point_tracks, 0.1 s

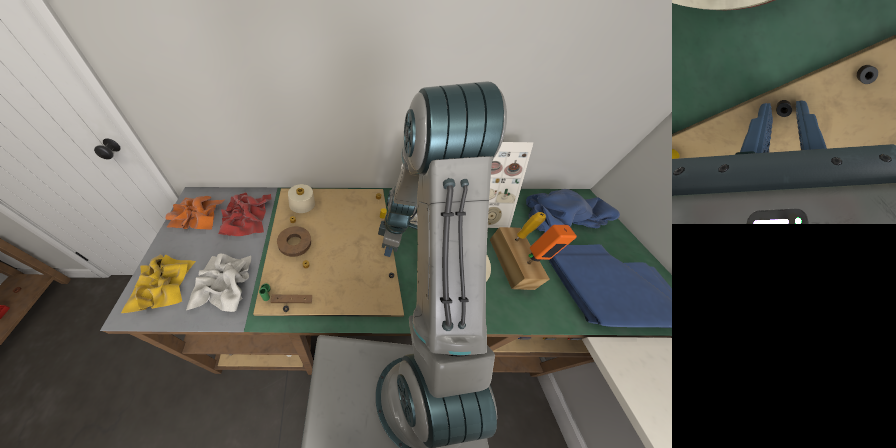R 176 83 820, 0 64 77, -35 72 -60, 24. Base. Camera 716, 0 -64 -77
0: (394.7, 225.2, 0.728)
1: (389.4, 243.0, 0.833)
2: (386.5, 253.4, 0.806)
base: (0.000, 0.000, 0.000)

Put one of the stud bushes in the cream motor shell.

0: (394.7, 226.3, 0.731)
1: (389.4, 243.8, 0.837)
2: (386.5, 254.3, 0.810)
